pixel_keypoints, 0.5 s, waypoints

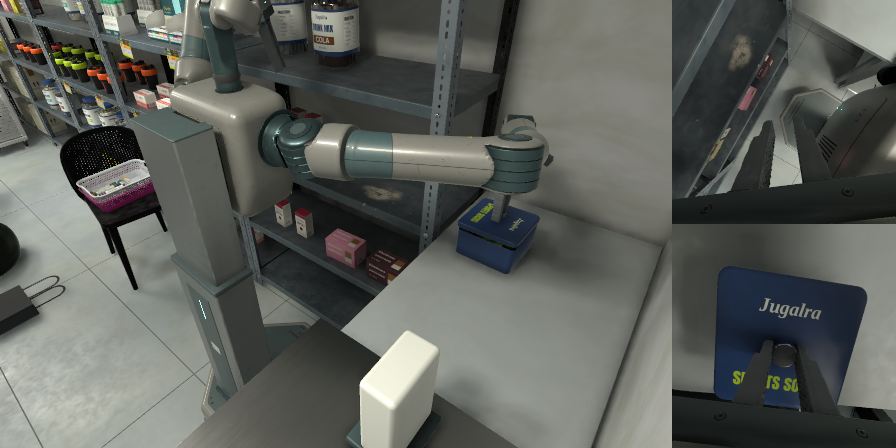R 474 -28 1178, 5 82 57, -67 44 -59, 28. L -153 -430 1102, 30 78 55, -5 59 -81, 25. Base. Camera 819, -5 -81 -59

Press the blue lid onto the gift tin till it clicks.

R668432507664484502657492507 L425193500 B500500500
